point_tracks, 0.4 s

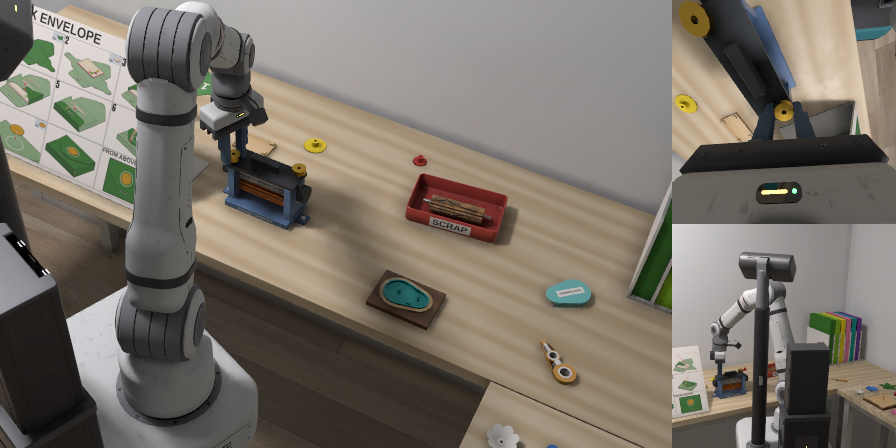R -191 -131 1661, -6 71 71, -74 44 -50, 24. Base. Camera 1205, 6 -71 -70
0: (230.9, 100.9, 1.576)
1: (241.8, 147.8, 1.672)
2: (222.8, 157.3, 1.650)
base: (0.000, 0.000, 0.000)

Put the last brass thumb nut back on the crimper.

0: (231.4, 101.5, 1.577)
1: (241.7, 154.4, 1.661)
2: (224.3, 151.8, 1.663)
